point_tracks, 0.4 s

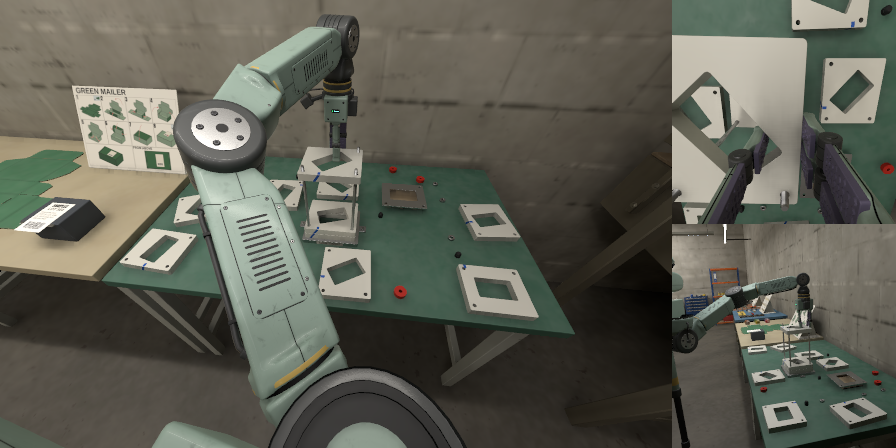R 3 -195 651, 0 70 71, 10 -71 70, 30. Base. Camera 570, 0 -70 -71
0: (336.3, 103.5, 0.566)
1: (335.2, 155.3, 0.634)
2: (336.9, 146.0, 0.669)
base: (0.000, 0.000, 0.000)

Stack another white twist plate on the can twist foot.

0: (336.2, 139.4, 0.630)
1: (335.7, 180.1, 0.707)
2: (336.4, 175.9, 0.723)
